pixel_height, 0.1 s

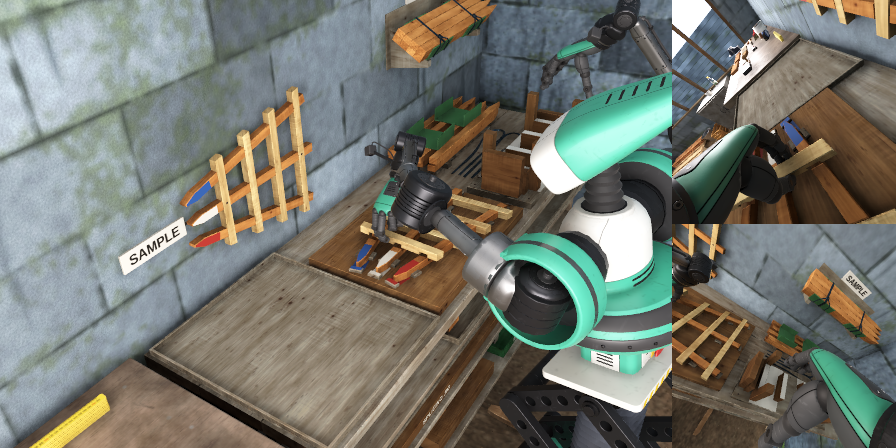R 517 614 1485, 0 100 0, -71 0 71, 96, tips 15 -12 123, 21 106 124, 4 106 125, -13 107 122, -28 104 102. L 68 888 1316, 2 100 -2, 54 0 84, 17, tips 15 -31 124, 24 -62 125, 6 -64 126, -10 -43 56, -22 -42 51. Base. Camera 959, -3 54 84, 100 6 0

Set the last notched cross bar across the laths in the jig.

R566089345 L386235062499499499485t501480494i498511496m499510496r500501500l501501500 B500500500
